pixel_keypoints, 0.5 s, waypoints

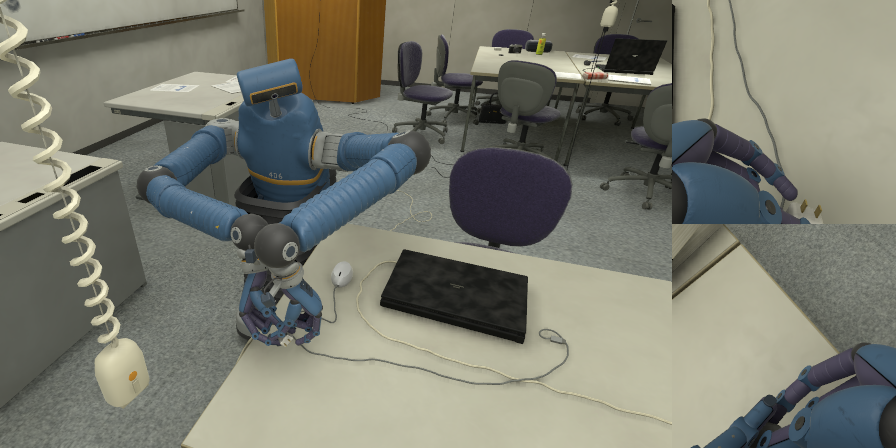R -116 240 973, 70 71 -10, -69 70 16, 13, tips 17 22 145, 20 63 143, 6 38 68, -9 36 58. L -107 247 962, -40 80 45, -91 -29 -30, 28, tips 16 -11 144, 15 -71 142, 7 -37 77, -9 -31 70. Camera 1525, 1 -86 -51

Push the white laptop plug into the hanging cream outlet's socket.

R404601504444654500438664497t505530498i499469485m501499500r500500500 L491582460459642463478649461t499499500i500499500m500501500r500500500
